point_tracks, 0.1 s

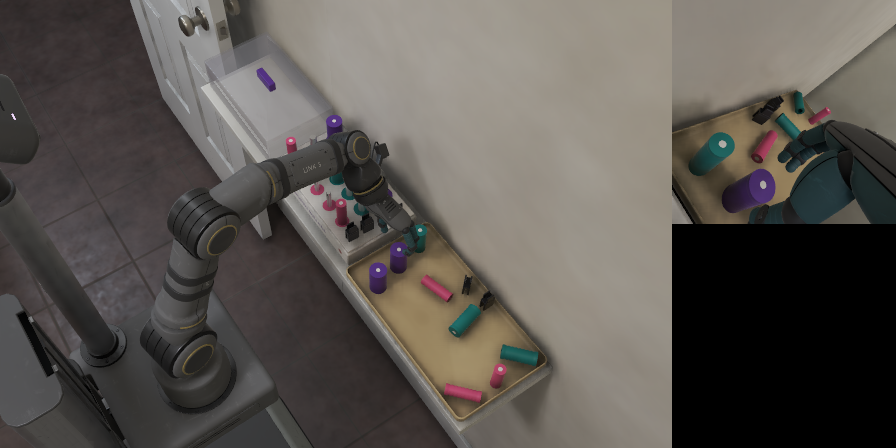R 115 26 1473, 5 55 83, 71 57 -42, 49, tips 13 8 105, 17 70 105, 3 70 106. Base. Camera 1347, -4 -55 -83
0: (396.9, 200.5, 1.373)
1: (382.4, 226.5, 1.487)
2: (409.5, 247.4, 1.458)
3: (0.013, 0.008, 0.105)
4: (0.017, 0.070, 0.105)
5: (0.003, 0.070, 0.106)
base: (0.000, 0.000, 0.000)

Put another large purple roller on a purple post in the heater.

0: (400.4, 207.1, 1.380)
1: (385.0, 233.1, 1.493)
2: (413.0, 253.1, 1.466)
4: (0.017, 0.071, 0.105)
